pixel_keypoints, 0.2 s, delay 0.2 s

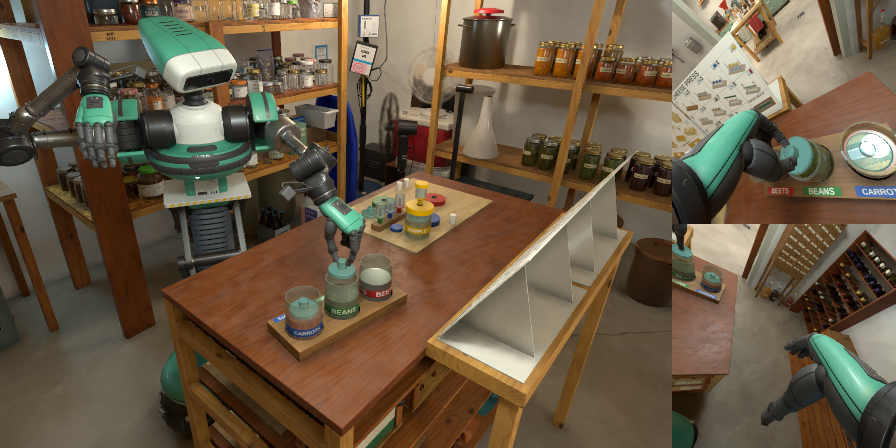R -528 -163 1050, -1 89 45, 32 43 -85, 96, tips 15 -12 123, 21 106 124, 4 106 125, -13 107 122, -28 104 102. L 16 78 1001, -1 89 45, -86 -24 46, 8, tips 17 -30 124, 16 -61 125, 7 -45 63, -10 -43 56, -22 -42 51. Base. Camera 686, 0 -89 -45

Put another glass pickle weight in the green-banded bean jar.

R265319501 L507480504503549501511554505t500483495i502515495m500500500r500500500l500500500 B500500500
